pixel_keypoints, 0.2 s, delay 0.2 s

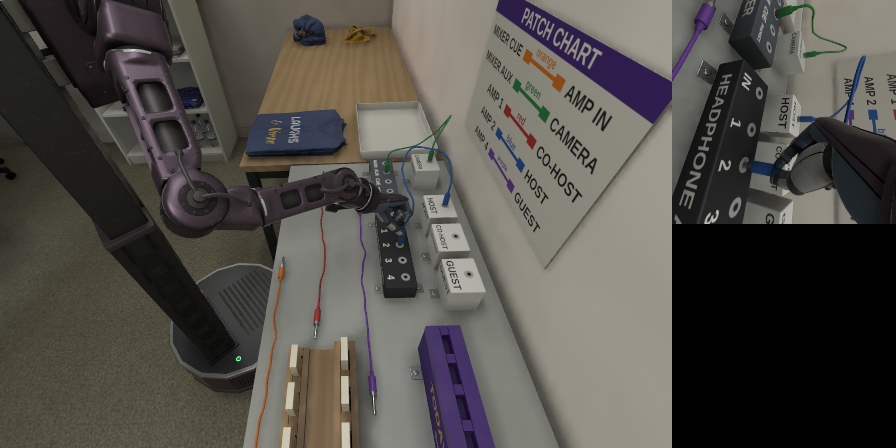R 150 13 716, 51 81 28, 64 -58 50, 0, tips 11 31 105, 15 46 106, 5 37 60, -8 34 53, -18 33 48. Base. Camera 630, -4 -69 -72

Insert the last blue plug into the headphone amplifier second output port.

R539454520562522519566514519t503518493i502483493m500500496r500500497l501500498 B500500500
